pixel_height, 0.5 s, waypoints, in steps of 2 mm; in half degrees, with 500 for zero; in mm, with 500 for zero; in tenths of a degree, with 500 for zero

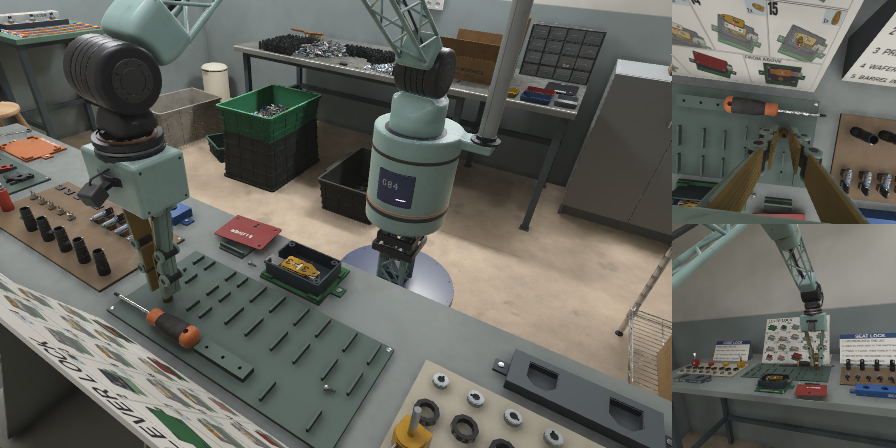R -273 483 525, -1 100 -1, -84 0 54, 22. Base. Camera 1386, 3 56 83, 100 -5 0

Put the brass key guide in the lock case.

R161279452501499499487 B500501500
